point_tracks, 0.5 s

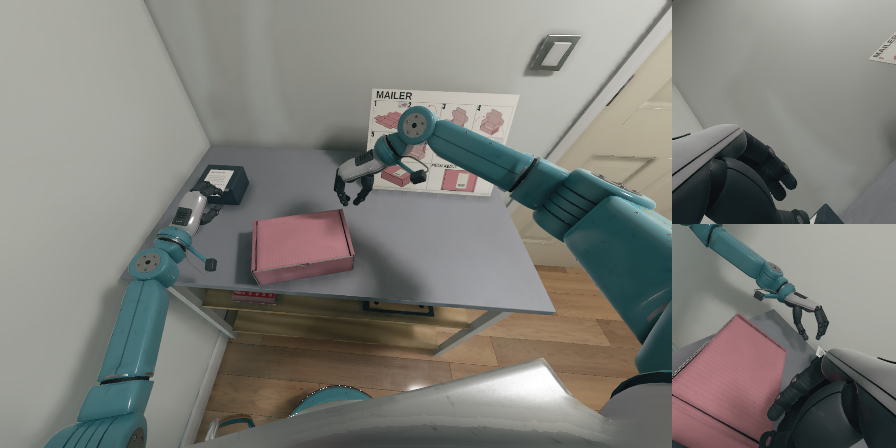R 34 -58 594, -10 62 78, -99 -7 -7, 8, tips 15 31 124, 21 56 125, 4 51 125. L -312 -62 637, 10 -29 95, -12 95 30, 22, tips 15 -28 124, 21 -66 126, 4 -65 125. Base. Camera 581, 0 -62 -78
0: (357.1, 158.6, 0.500)
1: (354.4, 199.7, 0.595)
2: (343.1, 198.7, 0.593)
3: (0.015, 0.031, 0.124)
4: (0.021, 0.056, 0.125)
5: (0.004, 0.051, 0.125)
10: (184.6, 210.4, 0.523)
11: (216.2, 207.2, 0.643)
12: (215.8, 191.5, 0.631)
13: (0.015, -0.028, 0.124)
14: (0.021, -0.066, 0.126)
15: (0.004, -0.065, 0.125)
base: (0.000, 0.000, 0.000)

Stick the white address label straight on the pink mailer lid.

0: (357.3, 158.8, 0.501)
1: (353.2, 199.6, 0.596)
2: (345.0, 199.0, 0.594)
3: (0.015, 0.041, 0.125)
4: (0.021, 0.051, 0.125)
10: (179.9, 218.8, 0.575)
11: (204.1, 207.4, 0.692)
12: (200.2, 193.4, 0.673)
13: (0.015, -0.029, 0.125)
14: (0.021, -0.065, 0.125)
